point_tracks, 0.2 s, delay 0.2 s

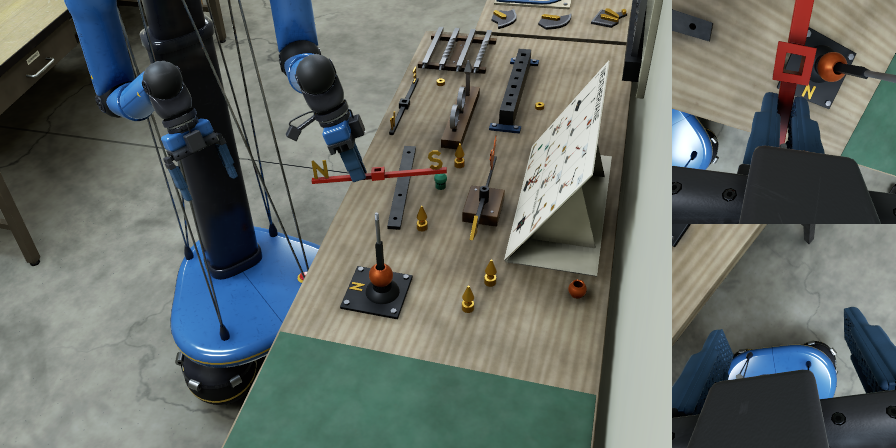R -258 -83 1595, 35 87 34, -82 46 -33, 94. L 45 -105 1597, 38 81 45, -10 51 -85, 12. Base. Camera 1214, -9 -74 -66
0: (183.7, 128.2, 1.554)
1: (232.5, 169.9, 1.613)
2: (183.3, 194.7, 1.576)
10: (334.8, 120.1, 1.543)
11: (356.4, 175.0, 1.583)
12: (357.5, 167.9, 1.611)
base: (0.000, 0.000, 0.000)

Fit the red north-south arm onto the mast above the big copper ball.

0: (181.9, 128.5, 1.554)
1: (231.0, 170.1, 1.613)
2: (181.7, 195.0, 1.576)
10: (332.6, 119.6, 1.542)
11: (354.9, 173.1, 1.587)
12: (355.6, 168.6, 1.604)
base: (0.000, -0.001, -0.001)
